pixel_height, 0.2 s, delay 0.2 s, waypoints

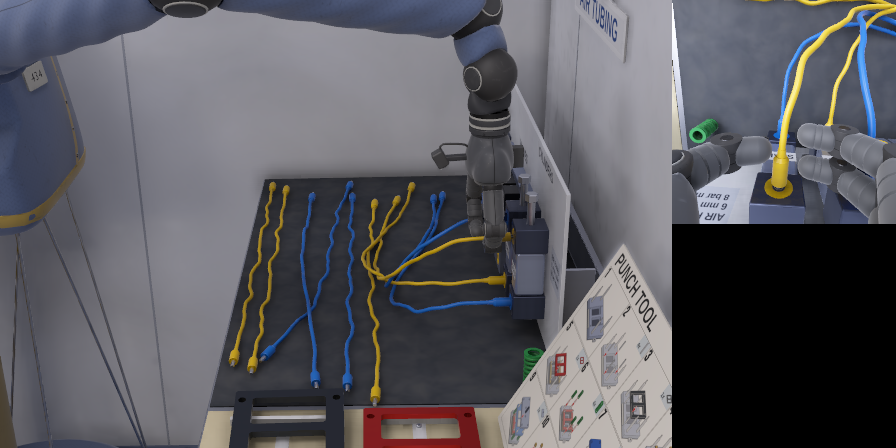R 213 660 1424, 2 100 -1, 1 1 100, 22, tips 0 -22 158, 15 21 160, -15 24 161. Base. Camera 821, -1 40 92, 100 3 0

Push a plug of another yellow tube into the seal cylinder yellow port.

R487242159501501500499t500500501i500500500m500497500 B500500500
